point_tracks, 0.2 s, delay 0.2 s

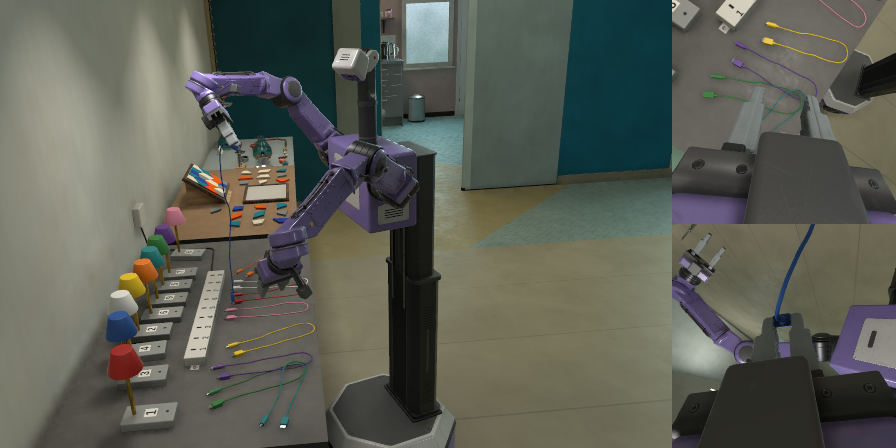R -297 -237 1715, 50 84 -21, 14 17 98, 16. L -154 151 1413, -26 52 81, 85 -27 45, 40. Base. Camera 1757, -4 -93 -36
0: (213.7, 108.5, 1.740)
1: (230.7, 139.6, 1.697)
2: (234.4, 143.3, 1.732)
10: (279.8, 262.5, 1.316)
11: (281.7, 282.1, 1.427)
12: (258.9, 290.0, 1.400)
base: (0.000, 0.000, 0.000)

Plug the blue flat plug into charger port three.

0: (213.9, 108.2, 1.741)
1: (231.7, 140.2, 1.706)
2: (233.8, 142.3, 1.725)
10: (279.6, 262.0, 1.317)
11: (281.6, 281.6, 1.427)
12: (258.8, 289.5, 1.400)
base: (0.014, 0.001, 0.169)
